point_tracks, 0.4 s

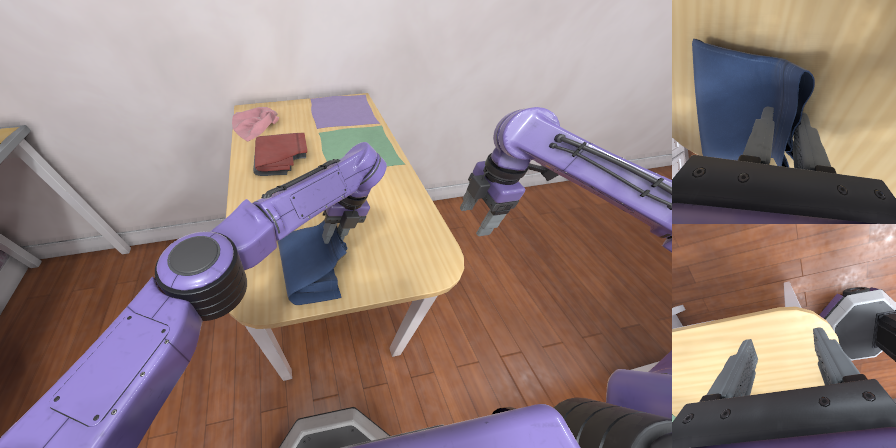R 313 -14 618, 0 65 76, 18 75 -64, 66. L -7 30 682, -28 68 68, 92 -1 39, 26. Base. Head -10 50. Camera 1383, 0 -64 -76
0: (499.2, 174.5, 0.527)
1: (465.7, 203.1, 0.645)
2: (485.1, 231.3, 0.590)
10: (347.2, 199.4, 0.600)
11: (340.7, 234.8, 0.690)
12: (323.6, 235.4, 0.673)
base: (0.000, 0.000, 0.000)
head: (-0.176, 0.871)

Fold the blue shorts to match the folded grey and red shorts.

10: (353.6, 194.3, 0.595)
11: (355.9, 228.7, 0.690)
12: (338.5, 231.6, 0.679)
